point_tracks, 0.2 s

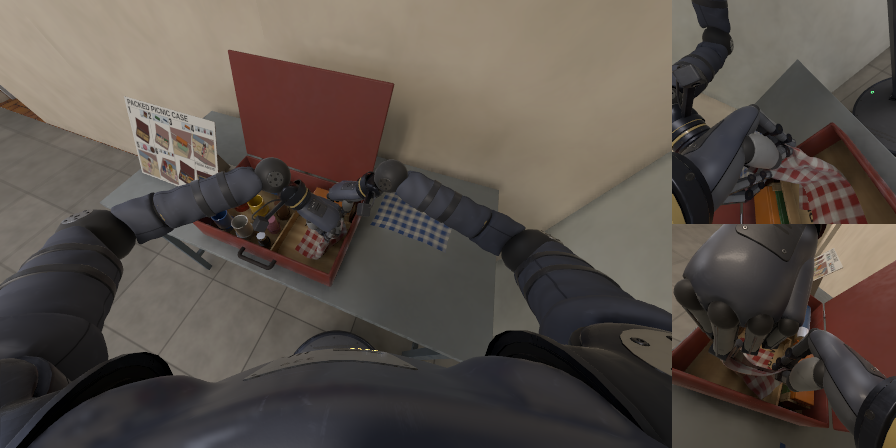R 5 -27 673, -9 58 81, -89 -42 20, 0, tips 14 40 125, 25 48 125, 6 50 126, -10 43 56, -22 42 51. L -22 33 607, 10 46 88, -91 -30 26, 0, tips 14 -41 124, 25 -48 125, 6 -43 123, -10 -43 56, -22 -42 51. Base. Head -3 58. Camera 726, 0 -53 -85
0: (341.5, 185.3, 0.576)
1: (339.8, 215.3, 0.671)
2: (333.8, 212.5, 0.675)
3: (0.014, 0.040, 0.125)
4: (0.025, 0.048, 0.125)
5: (0.006, 0.050, 0.126)
6: (-0.010, 0.043, 0.056)
7: (-0.022, 0.042, 0.051)
10: (319.6, 213.0, 0.501)
11: (323.5, 233.9, 0.610)
12: (330.1, 236.3, 0.604)
13: (0.014, -0.041, 0.124)
14: (0.025, -0.048, 0.125)
15: (0.006, -0.043, 0.123)
16: (-0.010, -0.043, 0.056)
17: (-0.022, -0.042, 0.051)
base: (0.000, 0.000, 0.000)
head: (-0.053, 1.013)

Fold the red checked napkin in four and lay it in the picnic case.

0: (341.1, 184.5, 0.575)
1: (339.4, 214.6, 0.670)
2: (333.5, 211.9, 0.674)
3: (0.020, 0.077, 0.105)
4: (0.018, 0.031, 0.117)
5: (0.004, 0.030, 0.114)
6: (-0.010, 0.042, 0.056)
7: (-0.021, 0.041, 0.052)
10: (319.1, 212.1, 0.500)
11: (323.0, 233.2, 0.609)
12: (329.8, 235.6, 0.603)
13: (0.019, -0.073, 0.106)
14: (0.018, -0.032, 0.116)
15: (0.004, -0.031, 0.115)
16: (-0.010, -0.042, 0.056)
17: (-0.021, -0.041, 0.051)
head: (-0.053, 1.011)
